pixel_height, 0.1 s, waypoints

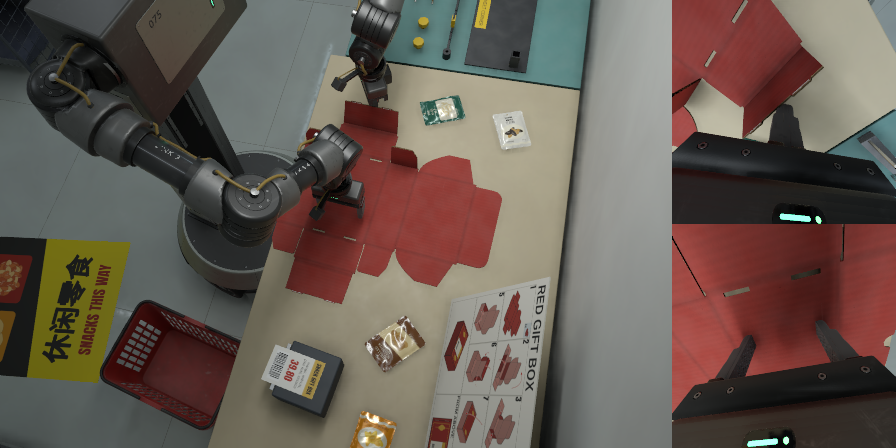R -103 1273 591, 0 100 -1, -95 0 30, 85. L -19 1220 852, 1 100 0, -25 0 97, 0. Base. Camera 1288, -8 91 40, 100 9 0

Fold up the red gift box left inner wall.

R341209005501500500501 L370113068499419500501 B500500500
